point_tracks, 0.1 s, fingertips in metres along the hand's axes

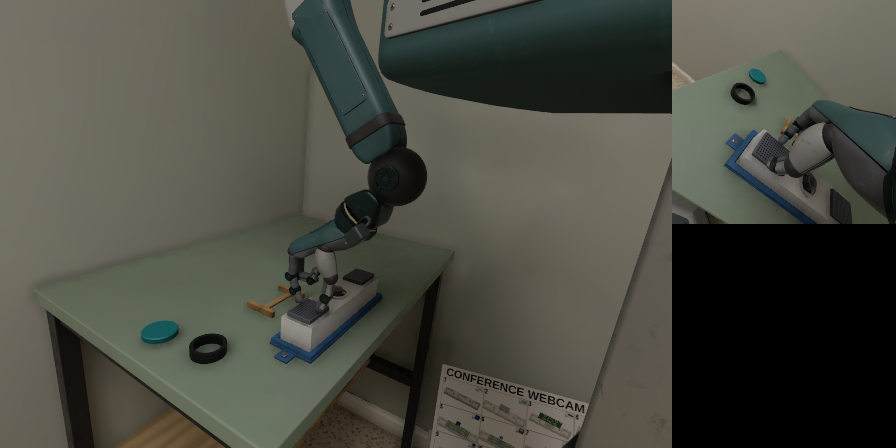R -42 118 535, -8 96 26, -86 -20 48, 15, tips 15 26 125, 15 67 125, 7 44 74. Base. Camera 1133, 8 -96 -26
0: (313.1, 224.7, 0.504)
1: (317.6, 301.3, 0.526)
2: (299.5, 294.6, 0.543)
3 thumb: (0.015, 0.026, 0.125)
4 index: (0.015, 0.067, 0.125)
5 middle: (0.007, 0.044, 0.074)
base: (0.000, 0.000, 0.000)

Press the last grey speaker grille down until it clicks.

0: (313.0, 224.9, 0.504)
1: (315.6, 300.7, 0.528)
2: (301.3, 295.4, 0.541)
3 thumb: (0.016, 0.029, 0.124)
4 index: (0.015, 0.062, 0.124)
5 middle: (0.007, 0.044, 0.073)
